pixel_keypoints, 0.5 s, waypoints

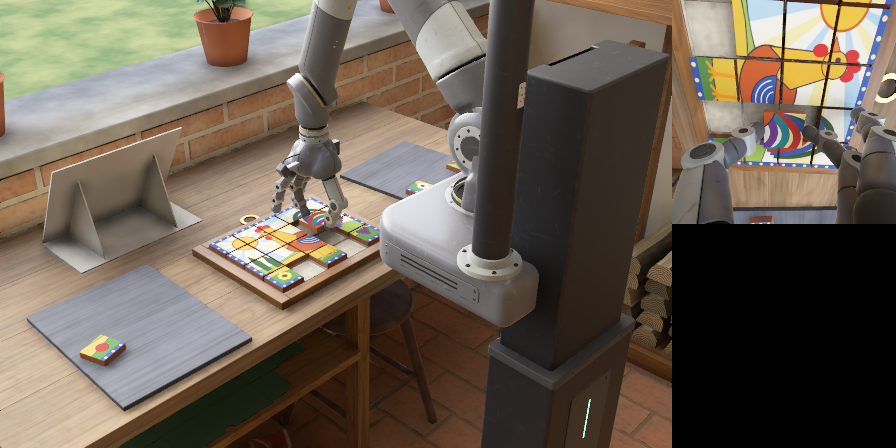R -40 -19 1756, 2 87 49, -70 -34 63, 50, tips 0 -38 176, 30 95 176, 0 35 178, -30 98 176. Base. Camera 906, -2 -87 -49

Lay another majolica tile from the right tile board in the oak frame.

R477409499488492502470479497t500508498i500500500m500488497r500500500 B500500500
